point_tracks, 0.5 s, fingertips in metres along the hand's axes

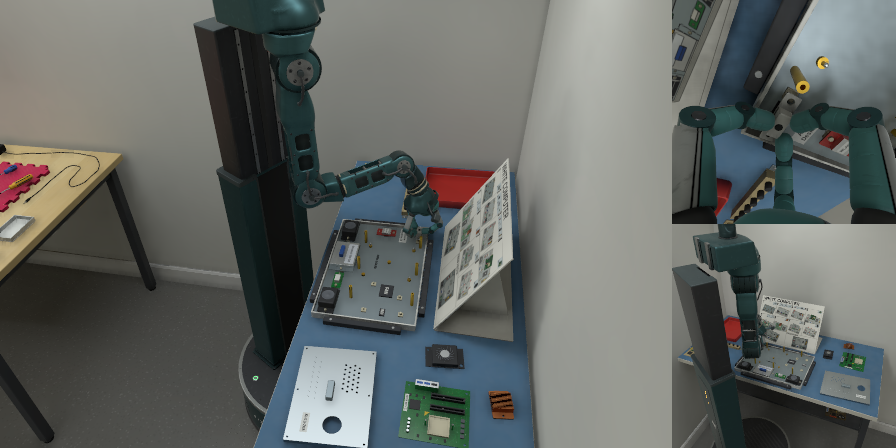R 243 26 1596, -2 79 62, -98 -14 15, 17, tips 0 -19 136, 13 8 134, -14 8 134. Base. Camera 1043, -5 -79 -62
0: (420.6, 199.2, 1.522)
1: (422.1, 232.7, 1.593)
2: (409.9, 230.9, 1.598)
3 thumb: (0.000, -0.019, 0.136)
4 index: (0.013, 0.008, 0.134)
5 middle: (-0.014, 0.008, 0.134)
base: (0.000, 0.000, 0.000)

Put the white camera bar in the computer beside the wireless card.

0: (420.6, 202.3, 1.529)
1: (419.5, 235.2, 1.601)
2: (412.4, 234.2, 1.604)
3 thumb: (0.000, -0.013, 0.132)
4 index: (0.009, 0.005, 0.131)
5 middle: (-0.009, 0.004, 0.130)
